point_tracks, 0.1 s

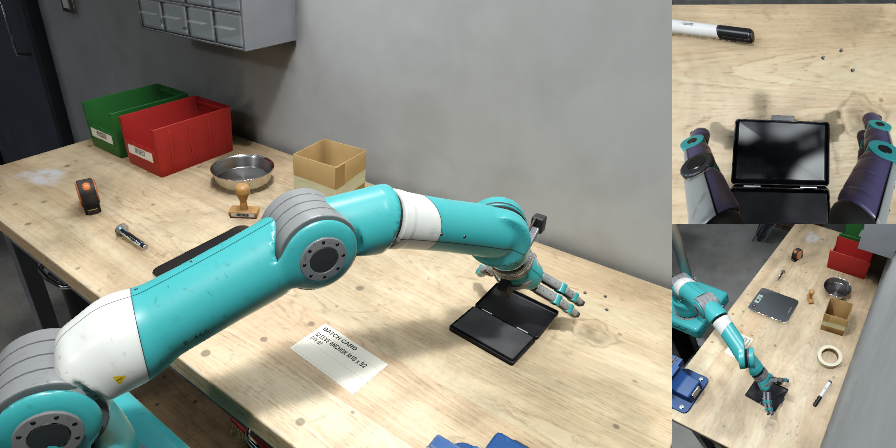R 309 107 853, 45 43 78, 76 28 -59, 106, tips 0 -80 112, 10 79 113, -10 79 113. Camera 560, 1 -86 -51
0: (511.9, 261.7, 0.759)
1: (489.7, 275.9, 0.890)
2: (565.3, 303.7, 0.816)
3: (0.000, -0.080, 0.112)
4: (0.010, 0.079, 0.113)
5: (-0.010, 0.079, 0.113)

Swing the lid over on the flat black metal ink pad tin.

0: (512.4, 271.2, 0.773)
1: (490.7, 283.7, 0.905)
2: (565.1, 311.6, 0.830)
3: (0.000, -0.067, 0.121)
4: (0.010, 0.069, 0.120)
5: (-0.010, 0.069, 0.120)
